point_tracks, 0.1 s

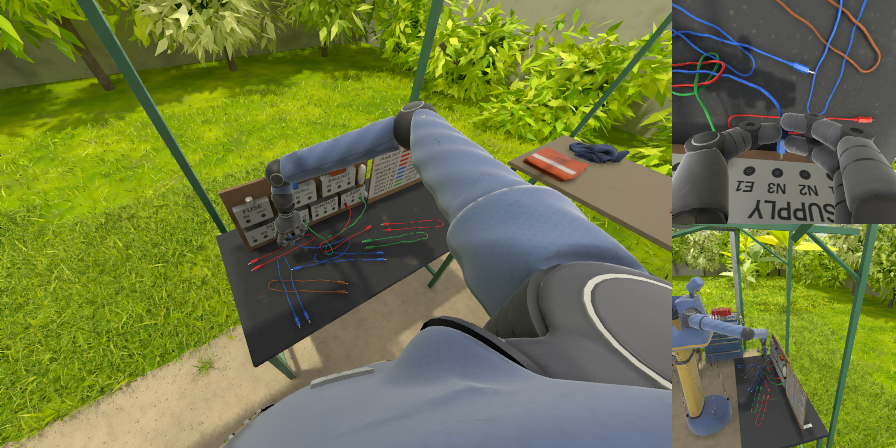R -192 72 991, -3 63 78, -85 40 -35, 0, tips 0 -14 160, 15 5 160, -15 11 161. Base. Head -23 49. Camera 908, 0 -65 -76
0: (287.8, 222.2, 0.898)
1: (293.6, 238.4, 0.995)
2: (289.5, 240.3, 0.988)
3: (0.000, -0.014, 0.160)
4: (0.015, 0.005, 0.160)
5: (-0.015, 0.011, 0.161)
base: (0.000, 0.000, 0.000)
head: (-0.407, 0.851)

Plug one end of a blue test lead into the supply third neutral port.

0: (286.0, 220.4, 0.921)
1: (291.8, 236.2, 1.018)
2: (287.7, 238.1, 1.012)
3: (0.000, 0.003, 0.149)
4: (0.015, -0.006, 0.153)
5: (-0.015, -0.004, 0.152)
